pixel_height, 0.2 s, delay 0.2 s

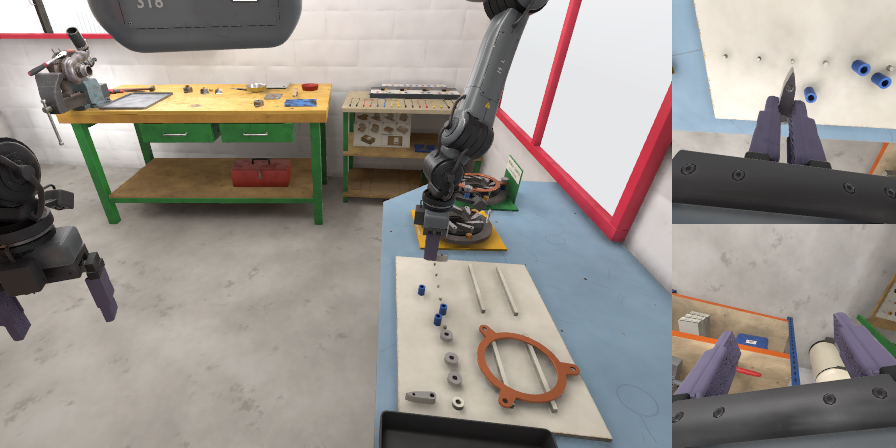R -362 354 353, 0 100 0, 95 0 30, 94. L 218 505 706, 0 100 0, -24 0 -97, 13. Base. Camera 613, -1 52 86, 100 1 0

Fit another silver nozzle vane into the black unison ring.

R064316259 L435225107500501500487 B500500500
